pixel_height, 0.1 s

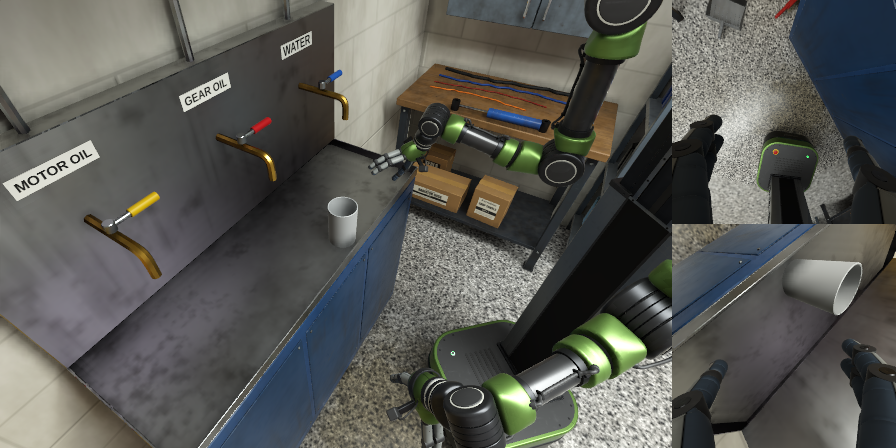R 162 722 955, -71 71 -4, -60 -63 -50, 125, tips 0 -72 145, 12 70 147, -12 70 147. L 153 795 248, -11 99 5, -35 -8 93, 126, tips 0 75 145, 12 -74 147, -12 -74 147. Camera 894, 0 71 71, 100 0 0

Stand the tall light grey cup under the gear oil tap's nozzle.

R379174181518465500501t500499500i500500500m500500500 L410413099
